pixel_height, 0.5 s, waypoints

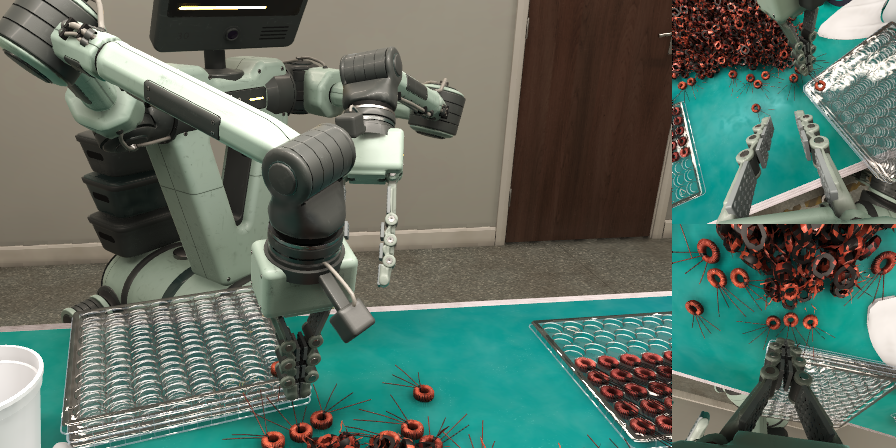R -40 356 516, -8 97 23, -94 0 -34, 0. L 30 287 631, -5 85 -53, -100 0 10, 34. Camera 408, 0 35 94, 100 0 0

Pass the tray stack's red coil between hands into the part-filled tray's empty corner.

R298359074500506500500
